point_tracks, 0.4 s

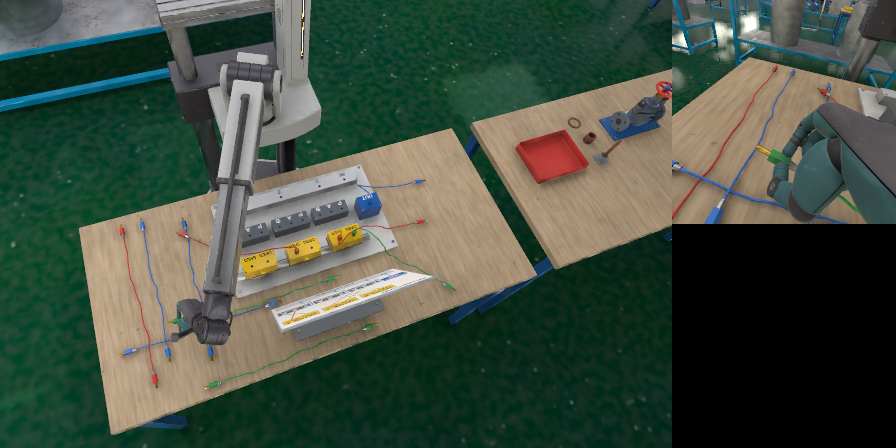R -478 297 1352, -53 52 67, -30 -85 43, 0, tips 18 35 105, 19 57 103, 7 33 70, -8 29 65, -17 31 57. Base. Camera 2276, 9 -43 -90
0: (190.5, 304.4, 1.272)
1: (178.9, 323.2, 1.348)
2: (177.9, 317.0, 1.356)
3: (0.018, 0.035, 0.105)
4: (0.019, 0.057, 0.103)
5: (0.007, 0.033, 0.070)
6: (-0.008, 0.029, 0.065)
7: (-0.017, 0.031, 0.057)
base: (0.000, 0.000, 0.000)

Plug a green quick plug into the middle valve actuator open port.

0: (179.2, 301.3, 1.198)
1: (164.8, 326.1, 1.260)
2: (163.4, 319.8, 1.269)
3: (0.019, 0.052, 0.093)
4: (0.022, 0.042, 0.092)
5: (0.007, 0.033, 0.069)
6: (-0.009, 0.030, 0.063)
7: (-0.016, 0.031, 0.057)
